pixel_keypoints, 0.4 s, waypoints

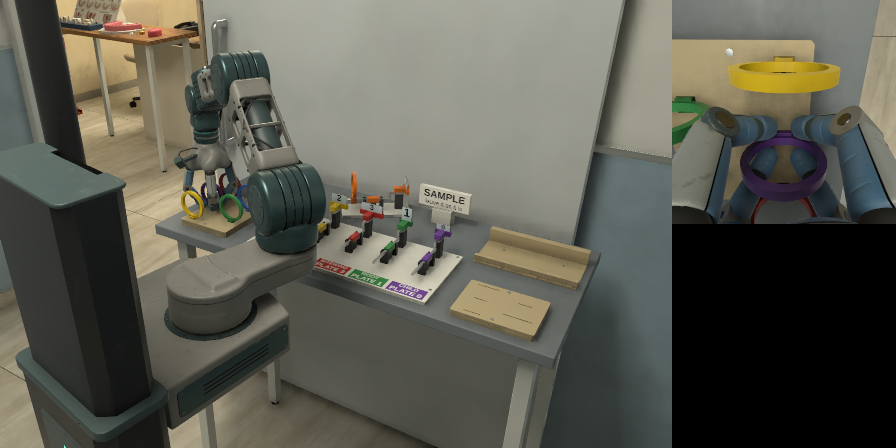R -311 -59 1537, -1 89 46, -25 -44 86, 25, tips 0 -22 158, 22 0 157, 0 22 158, -22 0 158. Base. Camera 682, 1 -89 -45

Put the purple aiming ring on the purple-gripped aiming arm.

R372397500377467505376460496t500508500i491500500m500492500r507500500 B500500500
